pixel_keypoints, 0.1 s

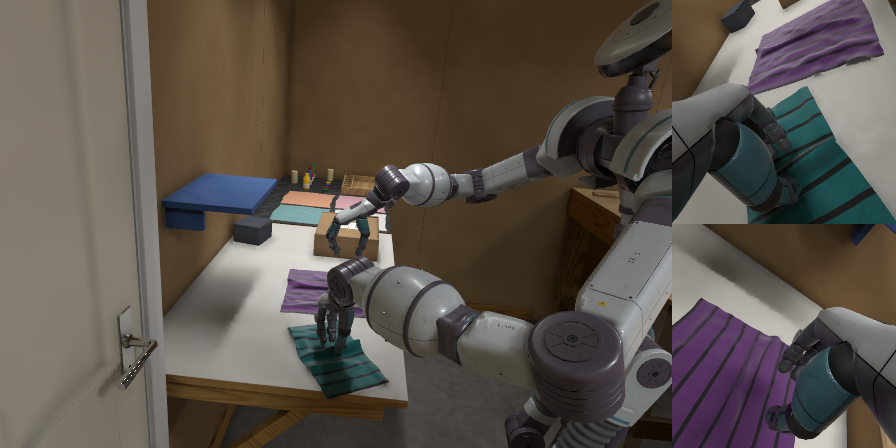R 37 80 1484, -7 95 31, -99 -9 5, 46, tips 21 25 153, 30 91 154, 6 91 154. L -6 287 1148, -7 95 31, 39 31 -87, 36, tips 21 -30 153, 30 -86 154, 6 -86 154. Base. Camera 1509, 7 -95 -32

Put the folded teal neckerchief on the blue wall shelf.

R514482500522538500499535500t500500500i500500500m500500500 L500616504500689507492673501t500500500i500501500m500500500 B500500500
